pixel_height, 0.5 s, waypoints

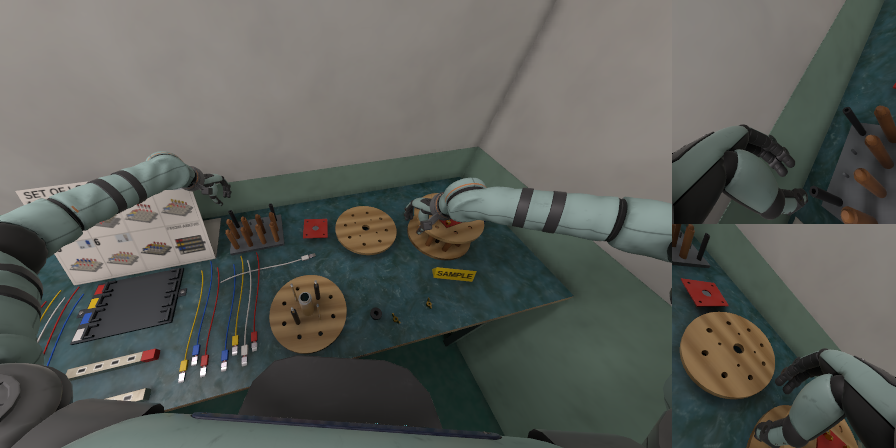R 225 491 417, 0 100 0, -29 0 96, 42, tips 13 12 105, 20 66 105, 6 67 106. L -361 494 525, 1 100 -1, -19 0 -98, 24, tips 13 -21 104, 20 -58 105, 6 -57 105. Base. Head 3 49. Camera 662, 0 76 65, 100 0 0

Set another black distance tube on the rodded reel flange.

R413223172500500500501t500499500i500500500m500500500 L225203135501492501499t500500500i500501500m500500500 B500500500
